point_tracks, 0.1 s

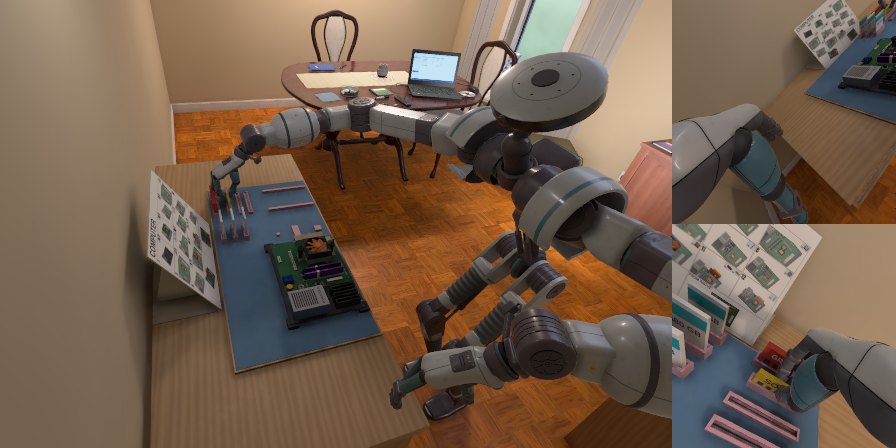R -431 -118 1491, -9 77 63, -94 15 -31, 3, tips 21 46 152, 34 69 154, 9 69 154. L 192 340 744, -8 78 62, 100 7 4, 119, tips 22 14 152, 30 -130 154, 6 -130 154. Base. Camera 949, 9 -77 -63
0: (223.3, 167.0, 1.416)
1: (229.2, 192.9, 1.495)
2: (223.4, 193.6, 1.488)
3: (0.021, 0.046, 0.152)
4: (0.034, 0.069, 0.154)
5: (0.009, 0.069, 0.154)
10: (448.3, 361.4, 0.669)
11: (466.6, 396.2, 0.747)
12: (397.4, 393.0, 0.741)
13: (0.022, 0.014, 0.152)
14: (0.030, -0.130, 0.154)
15: (0.006, -0.130, 0.154)
base: (0.000, 0.000, 0.000)

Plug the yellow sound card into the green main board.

0: (223.1, 165.9, 1.413)
1: (228.8, 191.9, 1.491)
2: (223.6, 192.5, 1.485)
3: (0.023, 0.066, 0.145)
4: (0.032, 0.060, 0.151)
5: (0.008, 0.061, 0.150)
10: (448.4, 361.4, 0.669)
11: (466.7, 396.2, 0.747)
12: (397.5, 393.1, 0.741)
